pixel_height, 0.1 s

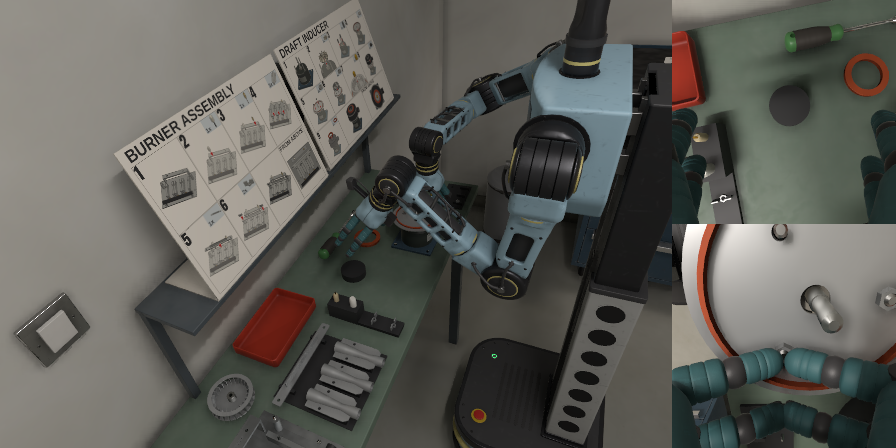R 162 791 1034, 4 100 7, -88 0 47, 0, tips 19 -8 109, 19 8 109, -19 5 107, -19 -5 106. L -29 691 835, -38 87 33, 65 0 76, 112, tips 19 66 131, 19 -66 131, -19 -66 131, -19 66 132. Base. Camera 876, -8 62 78, 99 13 0

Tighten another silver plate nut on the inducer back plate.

R431208083500561500499t500511491i500484486m500488489r500512489 L361231185t500500500i500500500m500500500r500500500
